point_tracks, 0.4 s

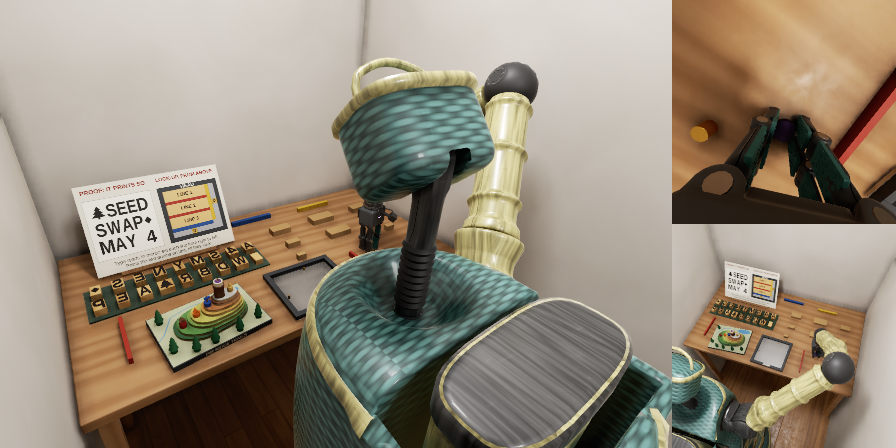R 116 70 1357, -5 87 48, -63 35 -69, 24. Base. Camera 740, 5 -87 -49
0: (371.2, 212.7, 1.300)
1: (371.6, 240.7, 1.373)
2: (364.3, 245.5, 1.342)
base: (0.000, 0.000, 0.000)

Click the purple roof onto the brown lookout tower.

0: (372.3, 204.1, 1.283)
1: (370.6, 234.1, 1.348)
2: (367.3, 236.2, 1.335)
